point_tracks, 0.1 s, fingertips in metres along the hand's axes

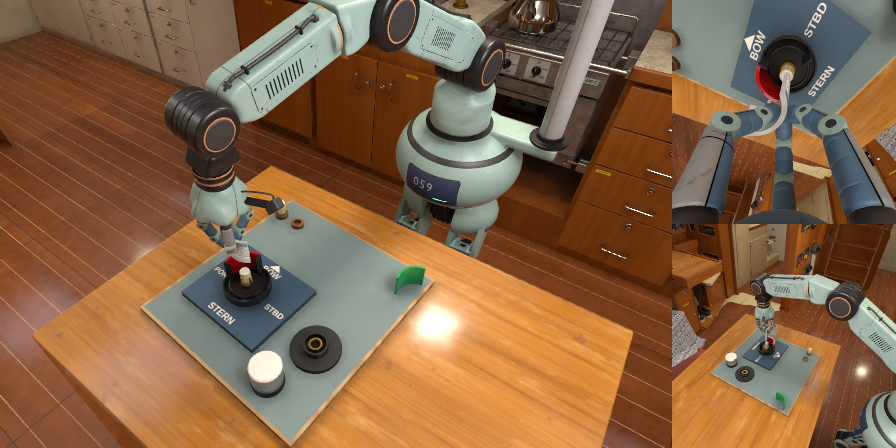R -185 31 781, -4 66 75, -67 54 -51, 1, tips 0 -12 146, 6 4 146, -6 4 146. Base. Camera 713, 0 -73 -68
0: (217.6, 192.0, 0.690)
1: (233.2, 237.7, 0.786)
2: (223.5, 244.5, 0.775)
3 thumb: (0.000, -0.012, 0.146)
4 index: (0.006, 0.004, 0.146)
5 middle: (-0.006, 0.004, 0.146)
base: (0.000, 0.000, 0.000)

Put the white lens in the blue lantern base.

0: (210.9, 214.3, 0.671)
1: (225.1, 258.3, 0.766)
2: (217.8, 266.6, 0.754)
3 thumb: (0.000, -0.003, 0.142)
4 index: (-0.005, -0.003, 0.139)
5 middle: (0.005, -0.003, 0.139)
